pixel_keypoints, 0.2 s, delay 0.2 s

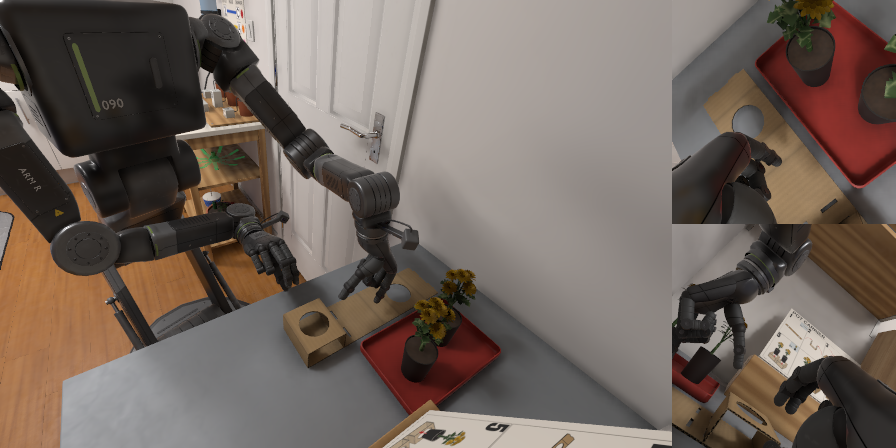R -101 123 654, 42 89 -20, 39 -37 -84, 34, tips 15 24 124, 23 73 125, 7 73 125, -10 40 66, -21 40 59. L 53 146 639, -48 85 22, -72 -24 -65, 59, tips 15 2 125, 15 -100 125, 6 -44 74, -10 -40 66, -22 -39 60. Base. Camera 1339, 6 -81 -58

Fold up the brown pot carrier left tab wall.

R424516483446596497454586492t499497501i500499500m500499501r500500500l500500501 L562524505521588551543597503t501483483i500519487m500500500r500500500l500500500 B500500500
